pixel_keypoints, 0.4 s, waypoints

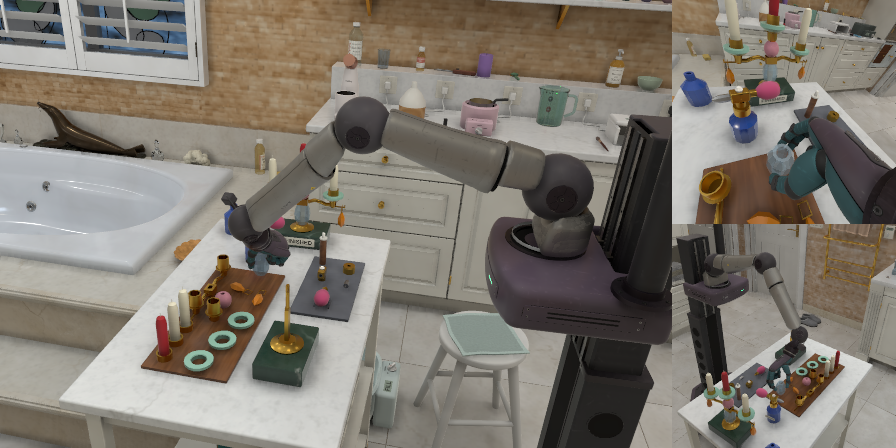R -184 91 1435, -35 64 68, 74 -27 62, 39, tips 15 20 124, 24 73 125, 6 73 125, -10 40 63, -21 39 57. Base. Camera 1602, 4 -90 -44

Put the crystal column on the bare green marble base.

R447460454422520448433510448t501515497i499492499m500492498r500500496l500500498
